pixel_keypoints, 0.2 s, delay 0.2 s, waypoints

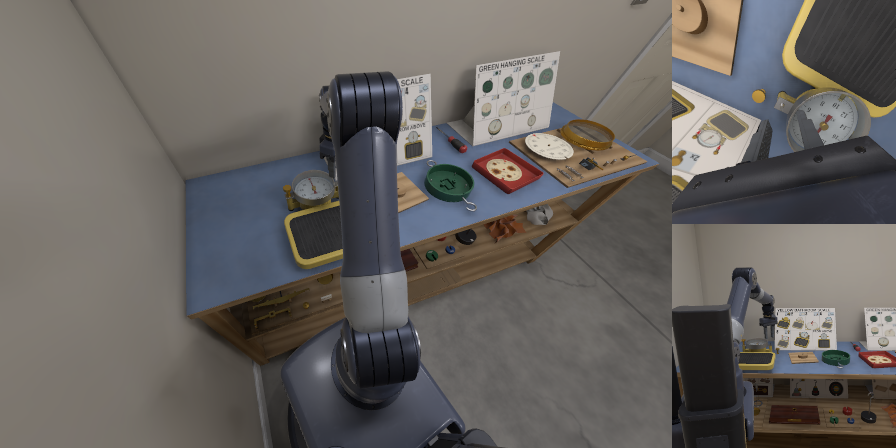R -1 -176 836, 1 62 78, -44 70 -55, 38. Base. Camera 675, 0 -61 -79

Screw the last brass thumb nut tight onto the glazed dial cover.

R506371524503411522509427521 B500500500
